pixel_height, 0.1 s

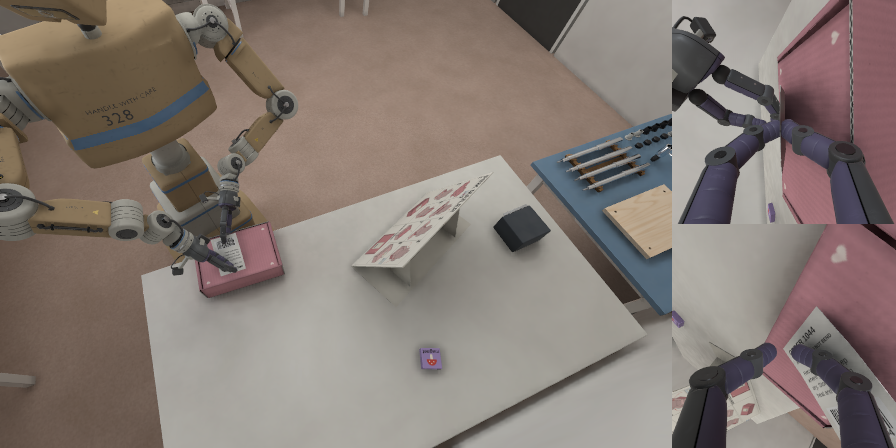R -288 916 358, 60 79 -13, -56 53 63, 13, tips 0 -15 146, 0 14 147. L -319 912 446, -2 32 -95, -12 94 32, 0, tips 0 3 145, 0 -7 146. Base. Camera 1023, 2 88 48, 100 -2 0

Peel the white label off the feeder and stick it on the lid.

R231268091500500500499t500500500i500500499 L224238111t500481488i500529482 B500500500
